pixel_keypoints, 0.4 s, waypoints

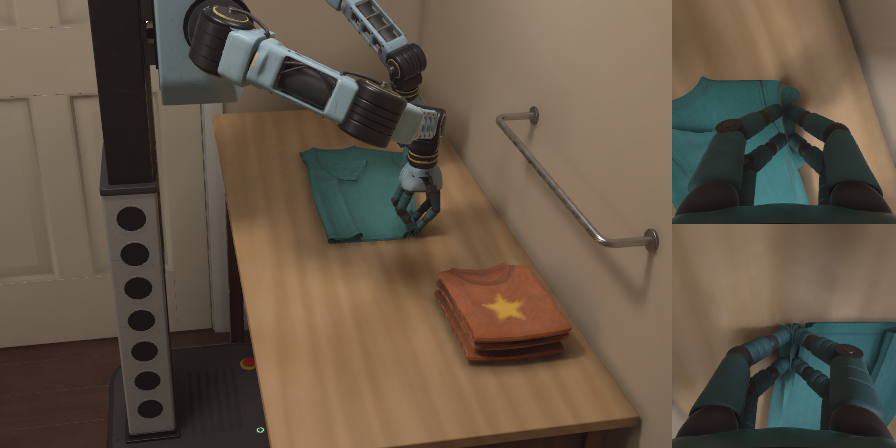R 168 -8 1810, -3 85 52, -98 6 -16, 0, tips 18 0 130, 19 16 130, -19 15 130, -19 -1 130. L 162 -204 2050, 5 65 75, 97 14 -18, 0, tips 18 8 131, 19 -8 131, -19 -3 131, -19 12 130. Base. Camera 1732, 3 -86 -52

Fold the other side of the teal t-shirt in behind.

R579412497579488498570489498t500522484i500466479m500466479r500532475 L556313492556364498547363496t500476485i500536474m500532475r500466478 B500500500
